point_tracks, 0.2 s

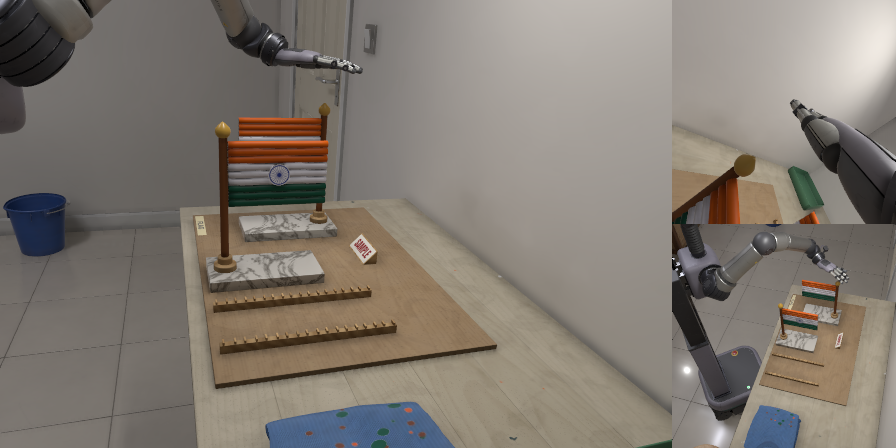R -24 -257 1033, 40 89 22, 87 -29 -39, 25, tips 47 87 62, 22 121 81, 4 129 86, -15 122 82. Base. Camera 1257, 6 -92 -37
0: (297.9, 36.0, 1.007)
1: (313.1, 98.7, 1.042)
2: (332.5, 90.0, 1.024)
3: (0.047, 0.087, 0.062)
4: (0.022, 0.121, 0.081)
5: (0.004, 0.129, 0.086)
6: (-0.015, 0.122, 0.082)
base: (0.000, 0.000, 0.000)

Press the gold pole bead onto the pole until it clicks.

0: (274.2, 20.0, 0.969)
1: (290.6, 85.7, 1.003)
2: (310.4, 76.4, 0.986)
3: (0.046, 0.087, 0.062)
5: (0.004, 0.129, 0.085)
